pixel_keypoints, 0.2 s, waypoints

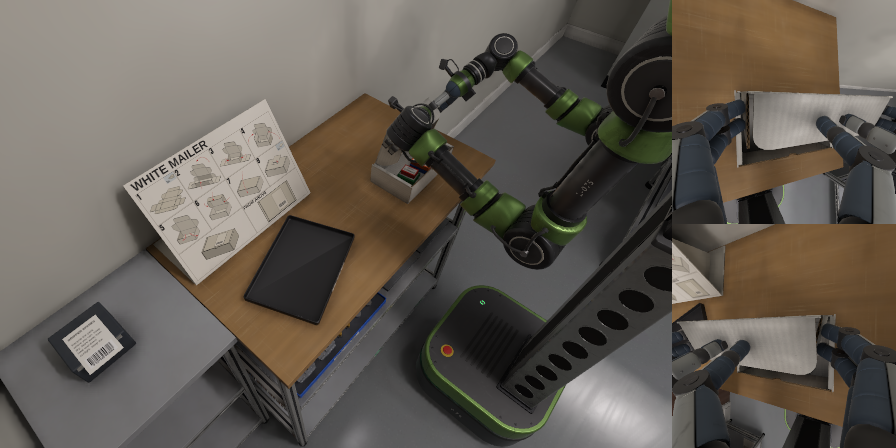R 267 -322 1191, -59 48 65, 52 -40 76, 76, tips 0 -47 145, 12 48 146, -12 43 147. L 182 -245 1129, -12 5 99, 71 -70 12, 78, tips 0 45 145, 12 -49 146, -12 -51 146. Base. Camera 929, 1 -61 -79

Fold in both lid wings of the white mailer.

R628297502592346501600337497t500499500i500495500m500501499 L585357498584359497561391501t500498500i500506501m500504501 B501499500
